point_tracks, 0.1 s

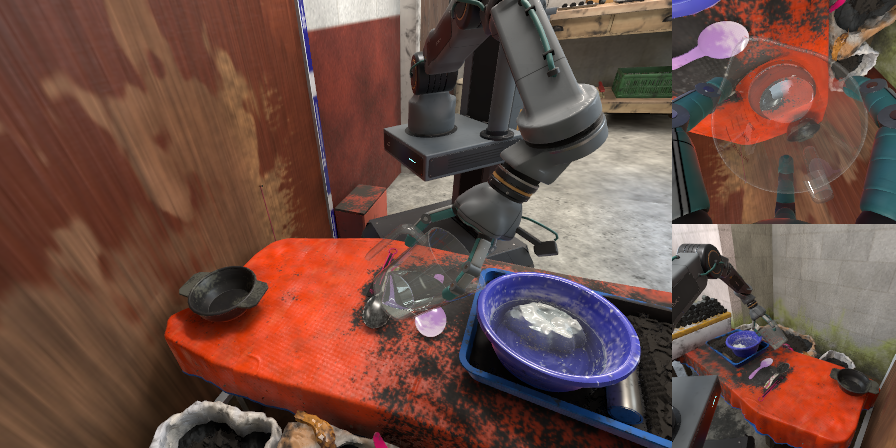R 181 67 521, -40 76 51, -86 -11 -51, 112, tips 0 -60 147, 56 34 147, -56 35 148. Camera 1024, -12 -83 -54
0: (491.0, 206.8, 0.460)
1: (469.1, 265.3, 0.554)
2: (414.9, 261.5, 0.488)
3: (0.000, -0.060, 0.147)
4: (0.056, 0.034, 0.147)
5: (-0.056, 0.035, 0.148)

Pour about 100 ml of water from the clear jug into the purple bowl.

0: (541.5, 210.7, 0.447)
1: (498.5, 268.5, 0.539)
2: (465.6, 268.7, 0.463)
3: (0.002, -0.044, 0.147)
4: (0.013, 0.014, 0.142)
5: (-0.019, 0.025, 0.144)
